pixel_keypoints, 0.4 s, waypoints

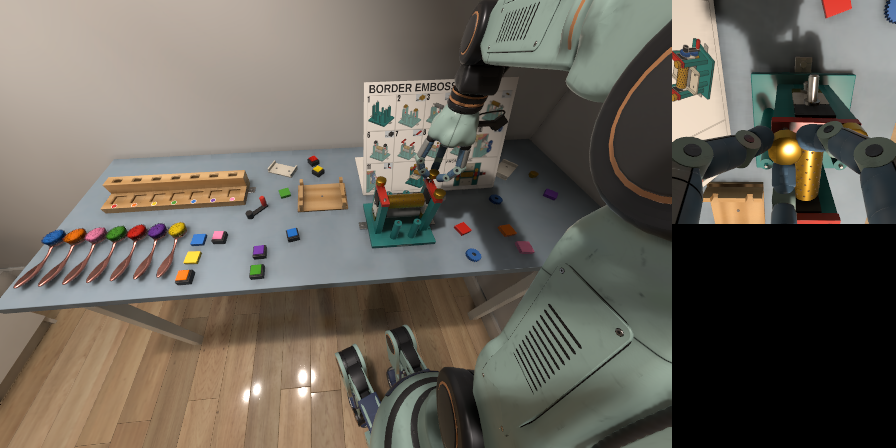R 231 -123 526, 0 60 80, -41 72 -55, 19, tips 0 -17 146, 16 9 146, -15 9 146. Base. Camera 507, 0 -60 -80

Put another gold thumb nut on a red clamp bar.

R617351507597418499595428515t500513494i483491492m516490491 B500500500
